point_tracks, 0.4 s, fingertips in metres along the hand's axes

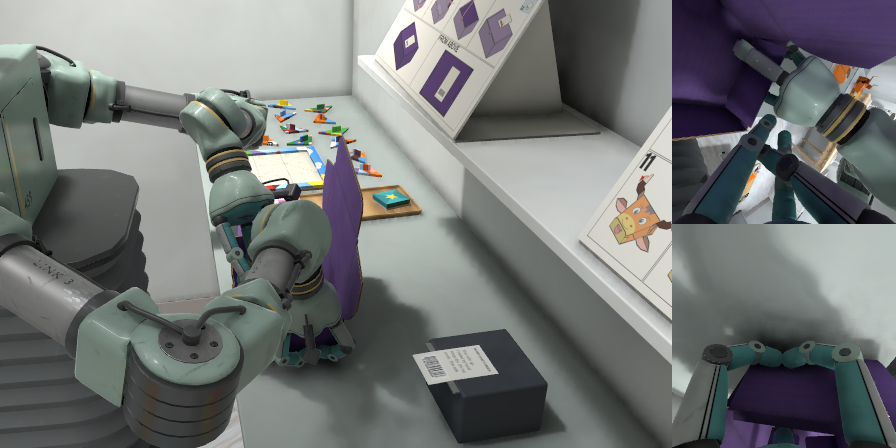R -30 184 1021, 10 73 68, -92 -19 34, 12, tips 0 -11 129, 8 2 128, -20 11 132. L -95 73 962, 33 92 -22, 85 -39 -35, 29, tips 0 -33 130, 13 -12 156, -15 -8 155. Base. Camera 1386, 1 -90 -44
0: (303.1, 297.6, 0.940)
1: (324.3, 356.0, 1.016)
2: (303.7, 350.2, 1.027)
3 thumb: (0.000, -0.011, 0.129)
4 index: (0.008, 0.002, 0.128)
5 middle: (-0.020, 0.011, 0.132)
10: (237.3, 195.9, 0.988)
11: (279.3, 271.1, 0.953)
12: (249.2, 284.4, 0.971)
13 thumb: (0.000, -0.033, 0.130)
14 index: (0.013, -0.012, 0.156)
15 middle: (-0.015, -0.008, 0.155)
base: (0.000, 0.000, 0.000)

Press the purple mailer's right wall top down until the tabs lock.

0: (300.8, 280.0, 0.965)
1: (320.3, 353.5, 1.014)
2: (307.7, 351.3, 1.022)
3 thumb: (-0.001, -0.007, 0.127)
4 index: (0.000, 0.008, 0.126)
5 middle: (0.004, -0.003, 0.110)
10: (236.9, 195.9, 0.989)
11: (279.0, 271.0, 0.954)
12: (248.6, 284.4, 0.971)
15 middle: (-0.015, -0.009, 0.155)
